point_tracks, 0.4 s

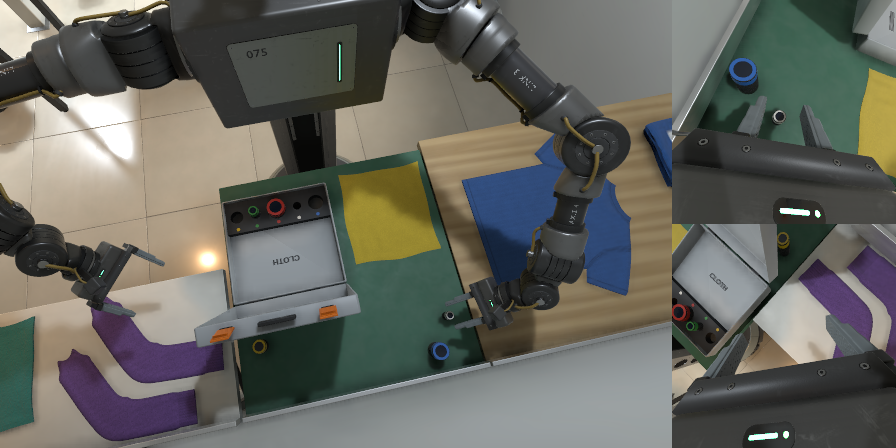R -426 139 804, 47 45 76, -40 88 -27, 110. L 300 226 912, -66 43 61, -33 -90 28, 48. Base. Camera 1008, -1 -29 -96
0: (89.1, 266.6, 0.712)
1: (158.1, 259.3, 0.821)
2: (126.3, 313.6, 0.786)
10: (499.7, 298.7, 0.838)
11: (449.1, 300.2, 0.921)
12: (460.4, 326.4, 0.902)
base: (0.000, 0.000, 0.000)

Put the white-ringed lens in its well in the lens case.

0: (89.0, 266.6, 0.712)
1: (158.0, 259.3, 0.821)
2: (126.2, 313.6, 0.786)
10: (498.6, 298.9, 0.843)
11: (448.5, 300.5, 0.926)
12: (459.8, 326.6, 0.907)
